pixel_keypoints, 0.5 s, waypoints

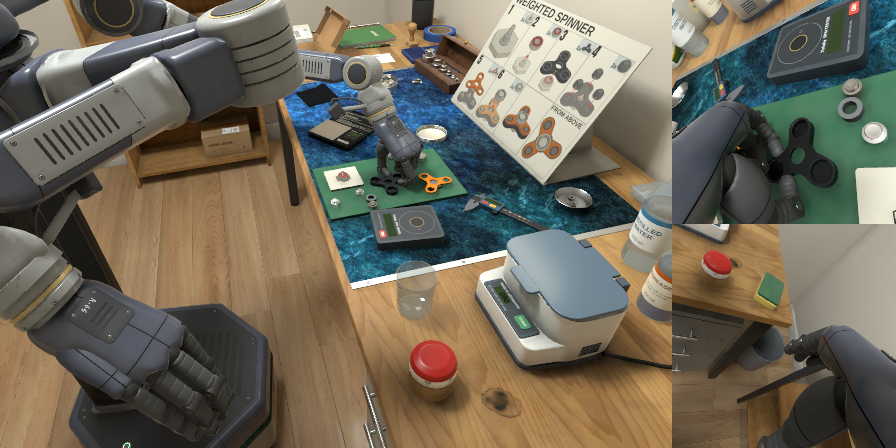R -164 157 457, 5 76 65, 96 14 -23, 96, tips 15 -12 123, 21 106 124, 4 106 125, -13 107 122, -28 104 102. L 128 -89 1008, 5 76 64, -66 -46 59, 10, tips 18 -29 106, 18 -64 108, 6 -43 68, -9 -40 60, -21 -40 54. Base. Camera 594, -5 -76 -65

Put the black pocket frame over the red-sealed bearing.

R291620500 L560354492555426490561432495t500496498i501507498m500500496r499499497l500499497 B500500500
